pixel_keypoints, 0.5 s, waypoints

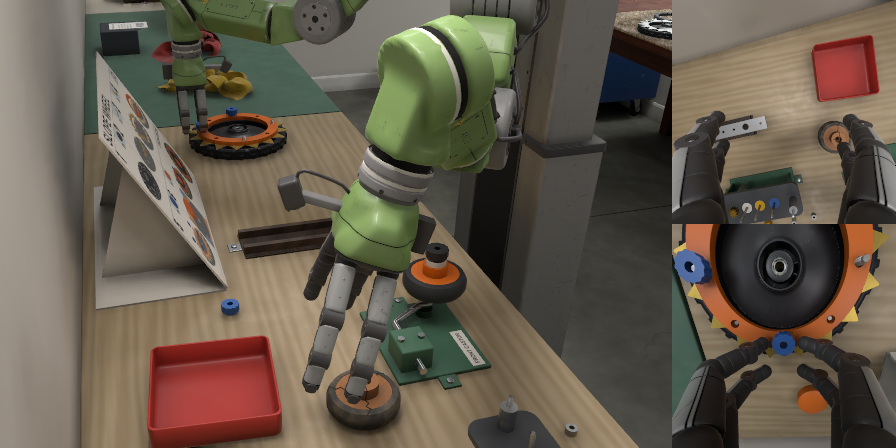R -309 -218 1567, -1 87 49, 26 47 -84, 31, tips 18 -24 146, 18 23 146, -18 23 146, -18 -23 146. L -3 100 666, -32 87 38, -3 -41 91, 126, tips 18 74 147, 18 -74 147, -18 -74 147, -18 74 147. Base. Camera 1438, 1 -88 -48

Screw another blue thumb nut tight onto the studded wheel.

R358271493350350484374354503t500500500i500501500m500500500r500501500 L540492500 B500500500
